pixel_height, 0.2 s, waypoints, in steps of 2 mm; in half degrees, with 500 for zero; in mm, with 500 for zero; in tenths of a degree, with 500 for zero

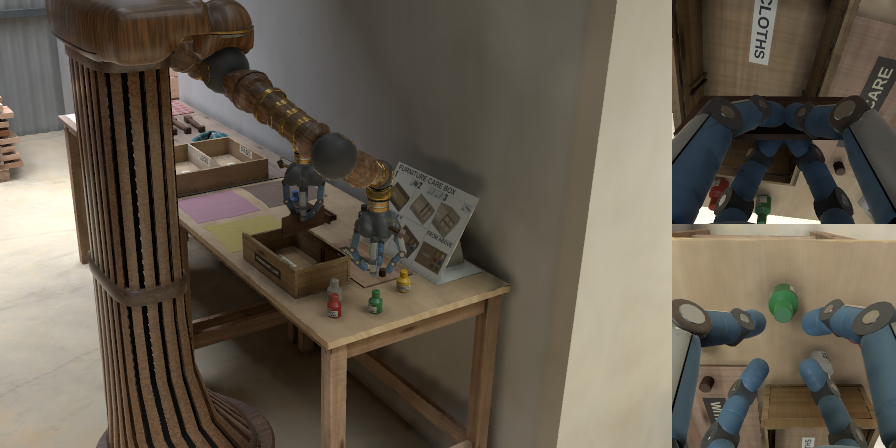R 127 1047 2181, 0 100 0, -98 0 21, 50, tips 0 -35 179, 35 0 179, 0 35 179, -35 0 179. L -94 1011 2487, 0 100 0, 1 0 100, 6, tips 0 13 177, 12 1 177, -1 -13 178, -13 -1 178. Base. Camera 2045, 0 39 92, 100 -1 0

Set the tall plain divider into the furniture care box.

R376265499500500500501t500500500i500500500m500500500r500500500 L300219515499512500494t497486491i484488490m510519488r520512487 B500500500
